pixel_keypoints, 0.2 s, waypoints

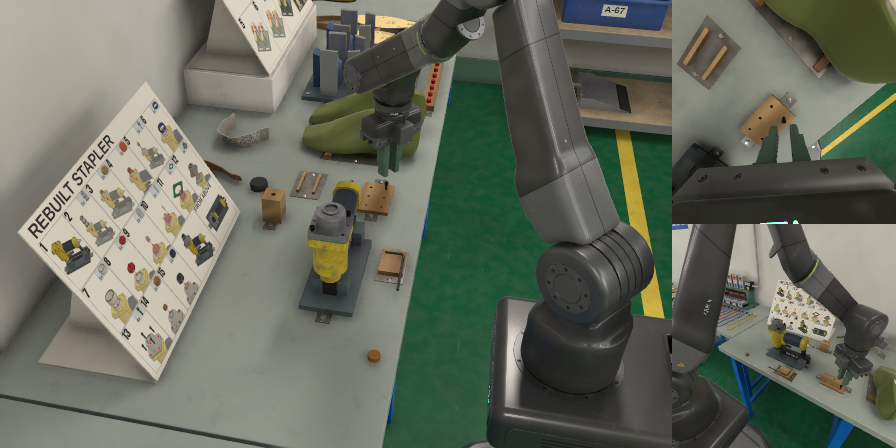R 102 -110 1439, -1 78 62, 80 -37 48, 16. Base. Camera 1673, 1 -78 -62

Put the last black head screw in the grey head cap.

R554352512 B500500500
